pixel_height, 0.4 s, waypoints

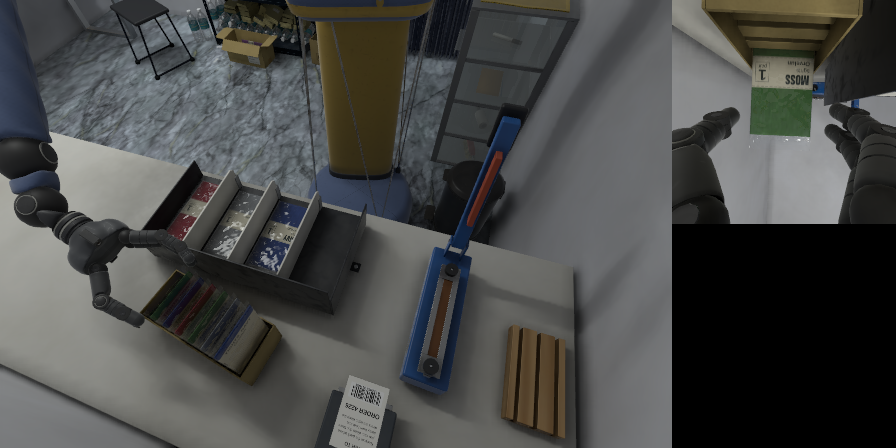R -356 587 247, 81 36 -46, 50 -1 87, 114, tips 0 -69 177, 15 68 178, -15 67 179. Base. Camera 756, -4 84 54, 100 5 0

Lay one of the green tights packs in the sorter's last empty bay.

R177299154497499497501t500500500i500500500m500500500 B500500500
